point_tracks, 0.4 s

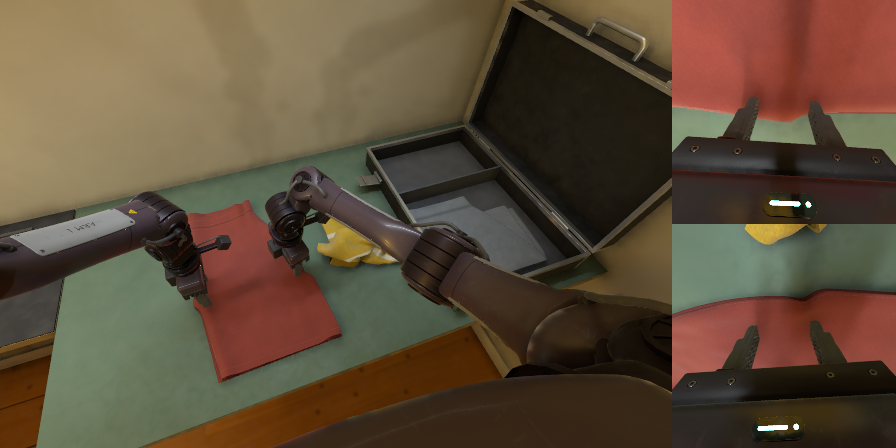R -114 93 825, -7 55 83, 54 72 -44, 59. L -311 156 778, 0 61 79, 37 74 -56, 58. Base. Head -20 52. Camera 760, 0 -61 -79
0: (287.0, 235.0, 0.726)
1: (282.0, 248.3, 0.843)
2: (297.3, 272.5, 0.808)
10: (184.8, 263.3, 0.682)
11: (205.7, 303.7, 0.756)
12: (200.8, 275.5, 0.800)
base: (0.000, 0.000, 0.000)
head: (-0.350, 0.908)

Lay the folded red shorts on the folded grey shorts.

0: (282.4, 239.0, 0.737)
1: (283.7, 253.2, 0.855)
2: (292.6, 278.8, 0.811)
10: (187.0, 266.5, 0.693)
11: (206.8, 306.3, 0.766)
12: (203.0, 278.1, 0.811)
